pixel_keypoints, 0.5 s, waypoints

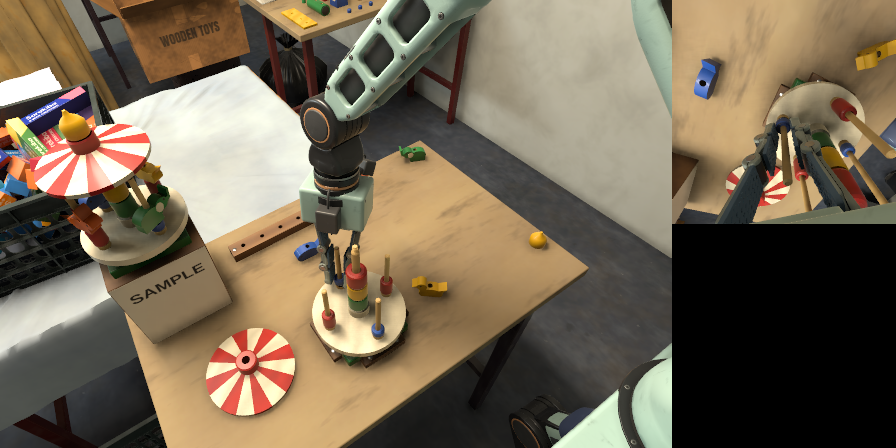R 5 82 700, 2 78 63, 95 18 -25, 19. Base. Camera 656, -7 -66 -75

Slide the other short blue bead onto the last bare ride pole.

R501490503488569505517578500
